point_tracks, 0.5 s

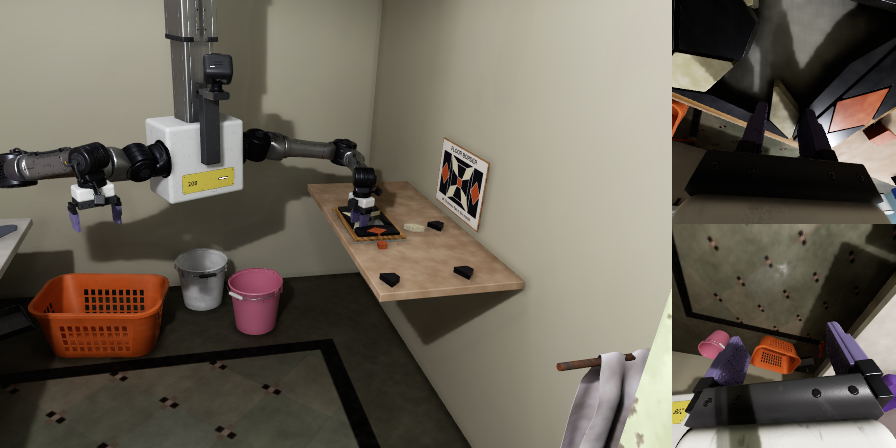R -634 -7 1444, -6 92 39, -75 21 -63, 94. L 89 -11 2045, -6 92 39, 60 35 -72, 39. Base. Camera 1636, 6 -92 -39
0: (90.8, 177.4, 1.398)
1: (117.4, 216.1, 1.480)
2: (73.4, 225.2, 1.408)
10: (361.3, 189.9, 1.998)
11: (363.7, 222.7, 2.023)
12: (353.7, 217.3, 2.066)
base: (0.000, 0.000, 0.000)

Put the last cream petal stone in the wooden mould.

0: (90.8, 177.4, 1.398)
1: (117.4, 216.1, 1.480)
2: (73.4, 225.1, 1.408)
10: (373.4, 184.2, 1.997)
11: (375.4, 217.6, 2.018)
12: (365.5, 211.4, 2.069)
